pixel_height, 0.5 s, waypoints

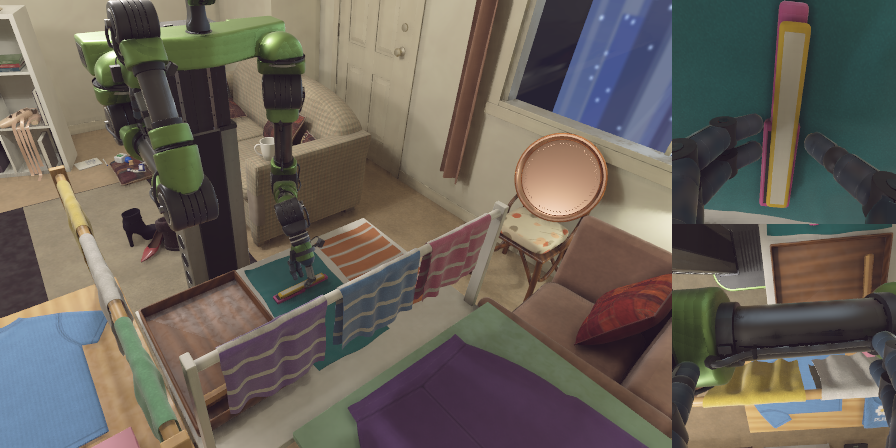R -404 405 897, 0 100 0, 61 0 -80, 126, tips 0 -75 146, 12 74 147, -12 74 147. L -62 957 989, 0 100 0, 60 0 -80, 31, tips 0 25 145, 12 -24 147, -12 -24 147. Base. Camera 1004, 3 59 80, 100 -5 0

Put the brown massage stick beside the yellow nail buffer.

R147123599500500500500 L293280087500500500507t500504500i500498500m500496500 B500500500
